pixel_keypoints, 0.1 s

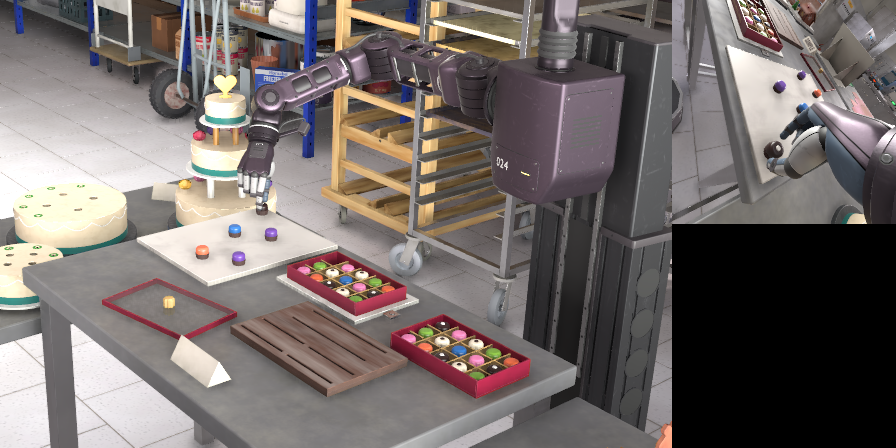R -148 -46 2241, -3 93 37, -18 36 -91, 19, tips 12 17 104, 13 61 106, 6 37 62, -8 34 55, -18 34 49. Base. Camera 828, 3 -93 -37

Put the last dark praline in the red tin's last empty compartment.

R426383501428464500423472502t500500500i500500500m500500499r500500499l500500499
